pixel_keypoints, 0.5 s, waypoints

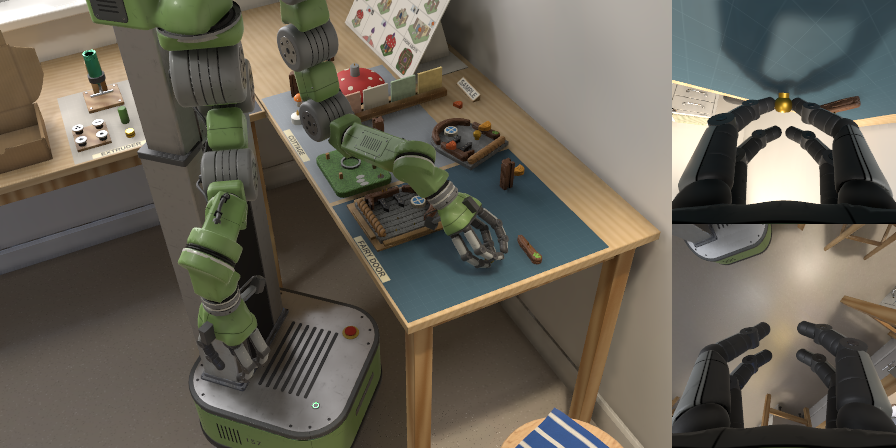R -166 233 1296, 7 74 67, 81 35 -47, 29, tips 18 -22 146, 18 23 147, -18 23 146, -18 -23 146. L 322 61 1566, 67 73 17, 51 -61 61, 15, tips 19 14 147, 18 -17 147, -18 -10 144, -18 10 144. Base. Camera 1915, -7 -74 -67

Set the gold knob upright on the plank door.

R389635500390695501413715499t500500500i500500500m500499500r500500500 L606493519655540500651551506t500494498i500508497m500501500r500499500 B500500500
